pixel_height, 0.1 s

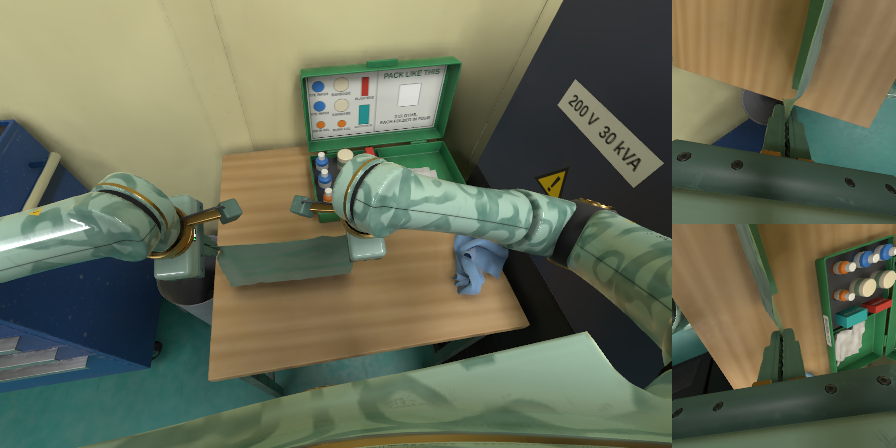R 34 452 281, -4 94 34, -11 -35 93, 2. L -215 454 253, 1 94 35, 12 34 -93, 2. Base. Head -11 56. Camera 687, 0 83 56, 100 0 0

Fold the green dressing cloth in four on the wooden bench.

R354236232500500500503 L208250229500500500503 E500500
